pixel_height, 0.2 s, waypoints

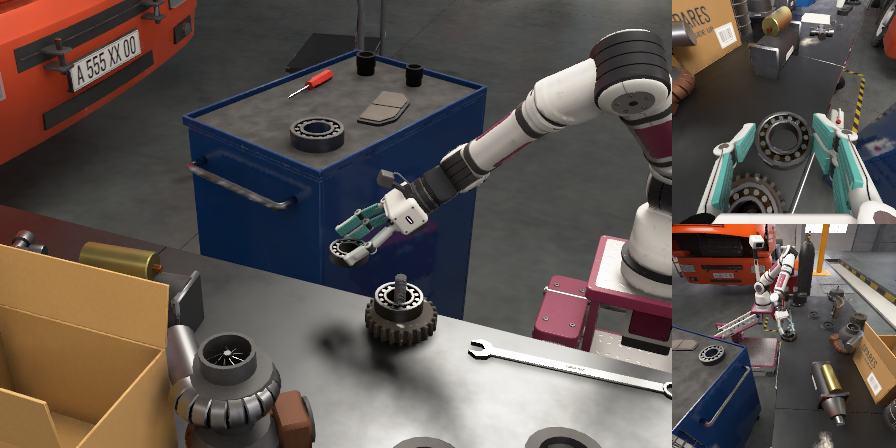R 30 784 1244, -80 60 -6, -8 0 100, 70. Camera 924, 0 51 86, 100 0 0

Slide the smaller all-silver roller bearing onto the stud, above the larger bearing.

R377250140500496500490
